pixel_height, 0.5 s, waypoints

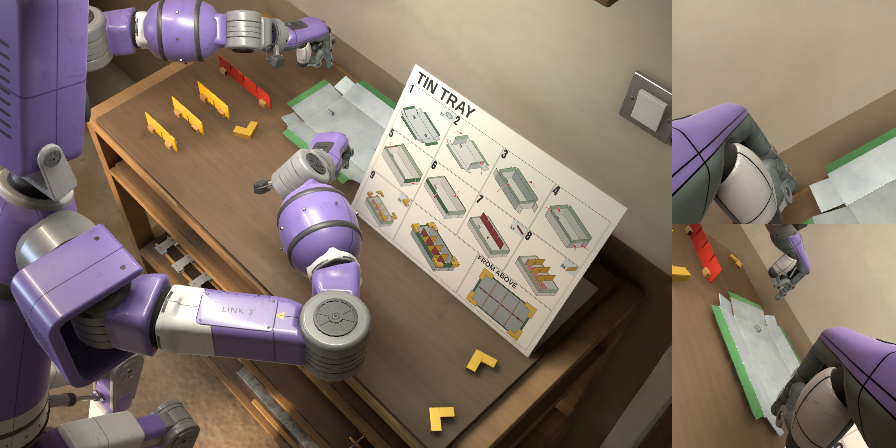R -11 1104 937, 28 93 21, 13 -26 96, 0, tips 21 44 80, 18 48 125, 6 44 74, -10 40 66. L -29 1103 1230, 35 93 11, -71 34 -61, 0, tips 21 -44 80, 18 -48 125, 6 -44 74, -10 -40 66. Base. Camera 1184, -1 80 60, 100 1 0

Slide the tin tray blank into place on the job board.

R343178058500500500500t501500500i500500500m500500500r500500500 L329070055t500499500i500500500m500500500r500500500 B500500500
